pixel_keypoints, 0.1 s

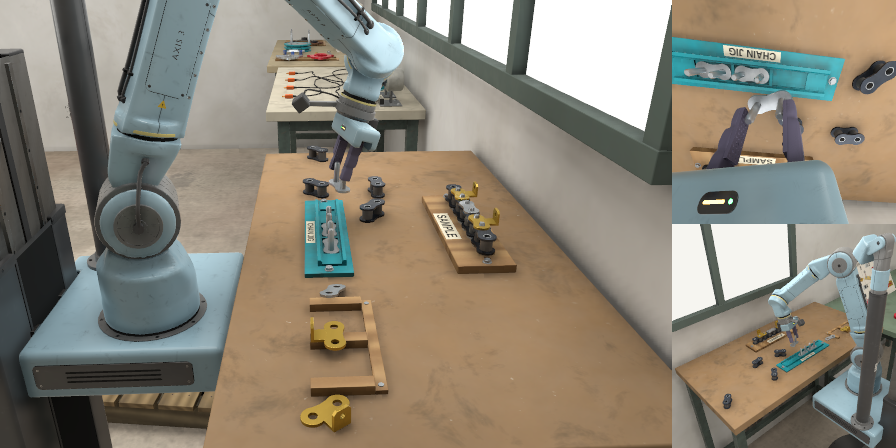R 1 -104 1016, -31 89 33, -36 -43 83, 40. Camera 422, 0 -92 -40

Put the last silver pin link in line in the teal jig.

R521326518497426525493412520
